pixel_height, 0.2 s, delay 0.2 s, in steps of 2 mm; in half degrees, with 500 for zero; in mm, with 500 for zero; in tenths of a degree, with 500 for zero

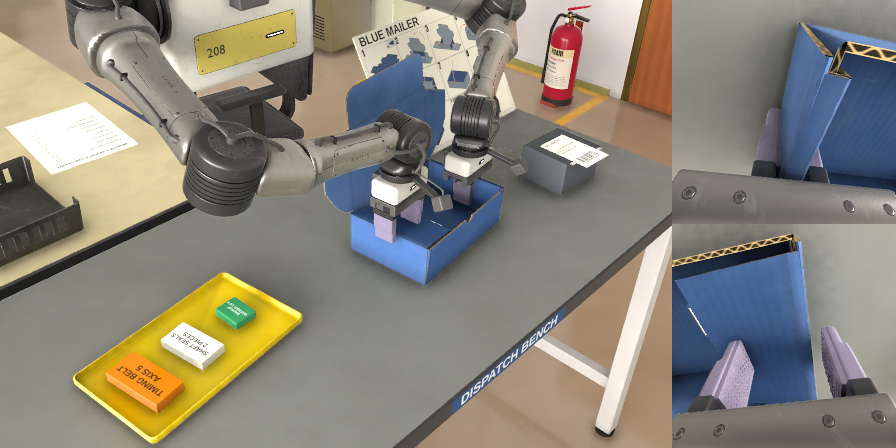R 96 741 1041, 0 100 0, -65 0 -76, 64. L 243 796 1212, 0 100 0, -65 0 -76, 8. Base. Camera 1648, -1 58 81, 100 2 0

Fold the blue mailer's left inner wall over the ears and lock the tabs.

R395246429500500501476 L464194426500500501492 B500500500
